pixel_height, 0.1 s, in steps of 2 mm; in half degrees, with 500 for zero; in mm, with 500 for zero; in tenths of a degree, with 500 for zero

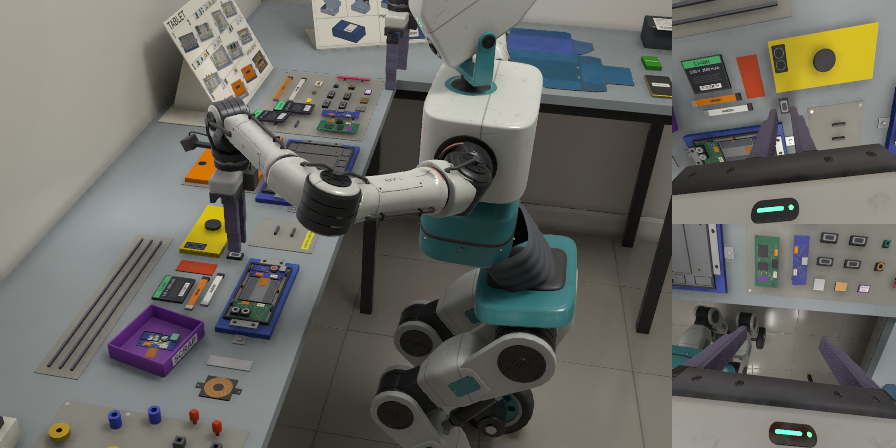R 162 762 1887, 0 100 0, 26 0 96, 128. L -175 864 1291, 1 100 -1, 21 1 98, 22. Base. Camera 1726, 1 54 84, 100 -2 0

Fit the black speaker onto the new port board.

R395073482 L235244425500500501500 B500500500
